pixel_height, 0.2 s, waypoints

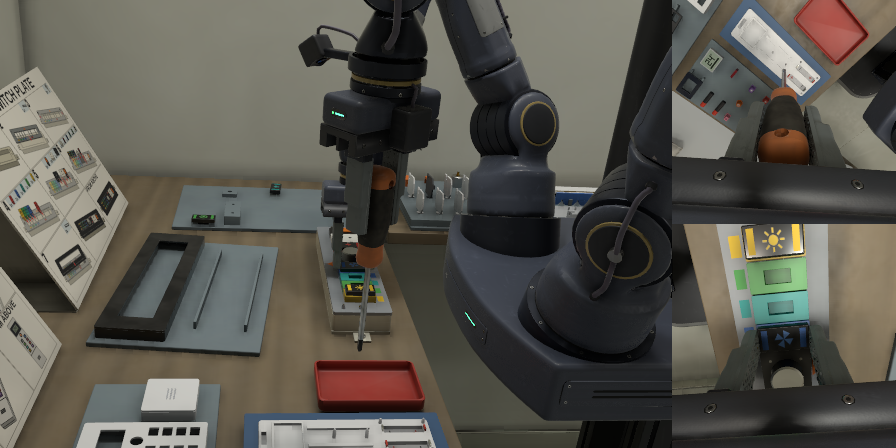R 62 467 979, 0 99 -13, -100 -1 -9, 42. L 54 249 626, 0 100 1, 73 -1 69, 33. Base. Camera 529, 3 38 92, 100 -7 0

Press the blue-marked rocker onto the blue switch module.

R353259063501500500491 L372213281500500500467 B500500500
